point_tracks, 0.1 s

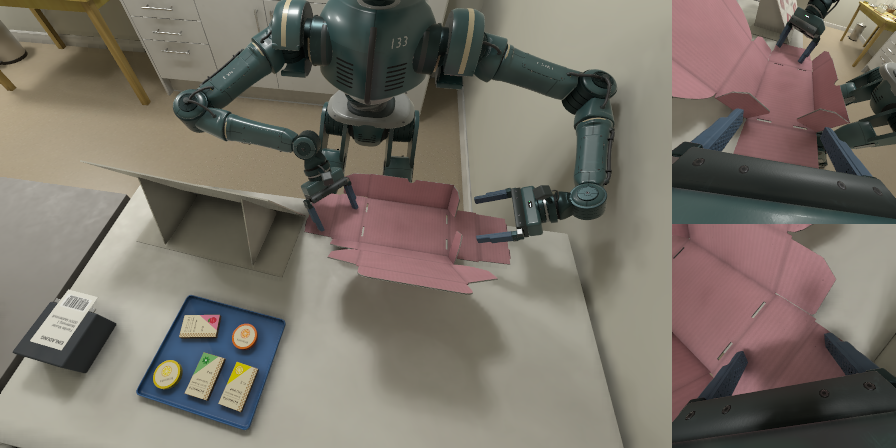R 4 -24 878, 37 83 42, -79 51 -33, 108. L 356 -14 779, -83 16 53, 19 -82 55, 108. Base. Camera 738, -1 -55 -83
0: (319.7, 175.6, 0.828)
1: (354.5, 203.0, 0.899)
2: (317.8, 226.4, 0.857)
10: (537.4, 208.5, 0.715)
11: (478.7, 197.2, 0.814)
12: (481.6, 239.5, 0.744)
base: (0.000, 0.000, 0.000)

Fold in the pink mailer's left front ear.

0: (320.1, 180.7, 0.839)
1: (354.0, 206.8, 0.913)
2: (317.7, 230.2, 0.873)
10: (528.9, 217.8, 0.707)
11: (469.5, 199.4, 0.790)
12: (471.5, 244.1, 0.722)
